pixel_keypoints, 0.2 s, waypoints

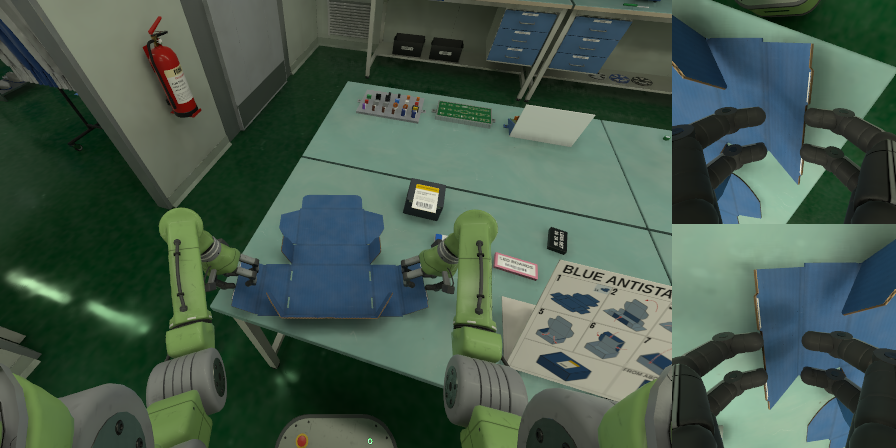R 222 158 799, -28 59 76, -96 -18 -22, 31, tips 19 -24 130, 18 23 131, -18 23 130, -18 -23 130. L -254 155 801, 28 59 75, -96 17 23, 31, tips 19 24 131, 18 -23 131, -18 -23 131, -18 23 130. Base. Head 0 52. Camera 1607, 0 -62 -78

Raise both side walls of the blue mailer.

R601549492581584490568580490t500503498i500504500m500504500r500501499 L385546493405582491419578491t500497498i500496500m500496500r500499499 B500500500 E501500
